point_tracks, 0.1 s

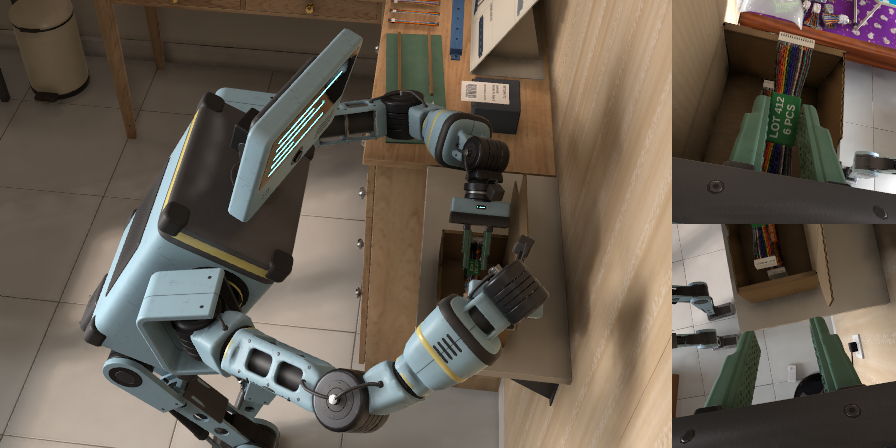R 265 135 1458, 4 18 98, 99 10 -6, 40. L 266 75 1695, -11 99 -4, -99 -10 8, 23. Base. Camera 1417, 1 -68 -74
0: (505.7, 297.3, 1.340)
1: (476.6, 302.8, 1.460)
2: (513.3, 306.6, 1.456)
10: (479.8, 200.1, 1.700)
11: (462.4, 260.8, 1.697)
12: (484.7, 263.2, 1.694)
base: (0.000, 0.000, 0.000)

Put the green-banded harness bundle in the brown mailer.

0: (505.7, 297.3, 1.340)
1: (476.7, 302.8, 1.460)
2: (513.3, 306.6, 1.456)
10: (480.0, 209.1, 1.718)
11: (468.6, 269.8, 1.715)
12: (478.9, 270.9, 1.713)
